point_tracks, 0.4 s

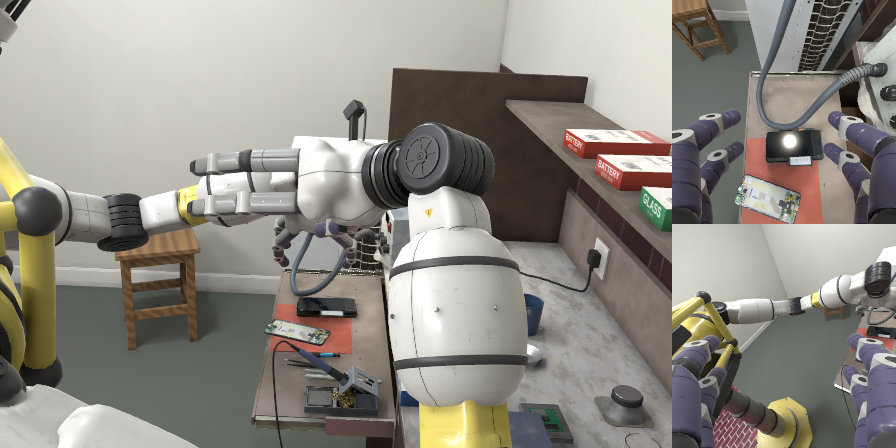R -102 -36 1033, -68 10 73, 73 14 67, 202, tips 29 -117 235, 29 116 235, -29 116 235, -29 -116 235. L -54 77 1839, 1 59 81, 100 3 -3, 141, tips 29 83 235, 29 -83 235, -29 -83 235, -29 83 235. Camera 920, 4 -93 -37
0: (320.5, 189.0, 0.946)
1: (205.3, 186.8, 0.959)
2: (322.2, 210.6, 1.107)
3: (0.029, -0.117, 0.235)
4: (0.029, 0.116, 0.235)
5: (-0.029, 0.116, 0.235)
6: (-0.029, -0.116, 0.235)
10: (313.5, 225.2, 1.742)
11: (344.6, 252.1, 1.837)
12: (285.4, 250.5, 1.841)
13: (0.029, 0.083, 0.235)
14: (0.029, -0.083, 0.235)
15: (-0.029, -0.083, 0.235)
16: (-0.029, 0.083, 0.235)

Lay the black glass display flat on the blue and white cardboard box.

0: (320.1, 189.3, 0.946)
1: (204.9, 186.8, 0.959)
2: (322.0, 210.5, 1.107)
10: (329.0, 250.0, 1.766)
11: (356.0, 274.3, 1.868)
12: (297.4, 273.1, 1.860)
13: (0.029, 0.084, 0.235)
